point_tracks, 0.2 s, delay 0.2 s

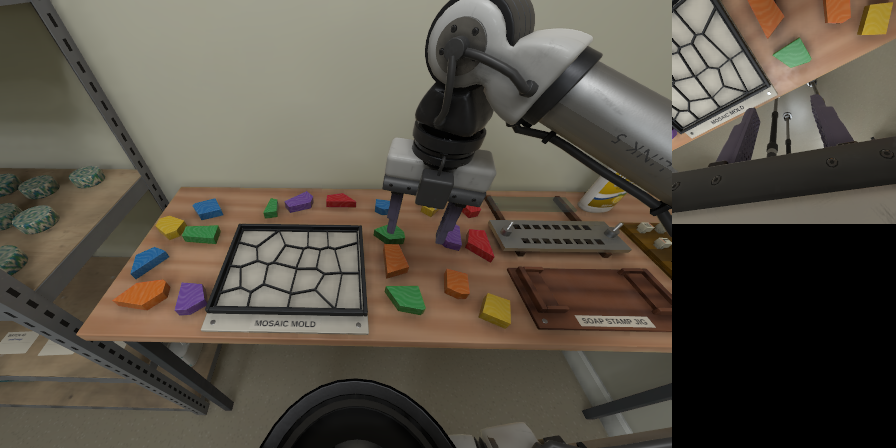R 115 6 375, -1 70 71, 96 21 -20, 57. Base. Camera 502, 0 -70 -71
0: (440.1, 152.0, 0.290)
1: (388.5, 221.9, 0.383)
2: (443.8, 233.4, 0.367)
base: (0.000, 0.000, 0.000)

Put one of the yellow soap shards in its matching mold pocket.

0: (506.0, 185.5, 0.321)
1: (444.1, 241.0, 0.416)
2: (497.4, 256.3, 0.395)
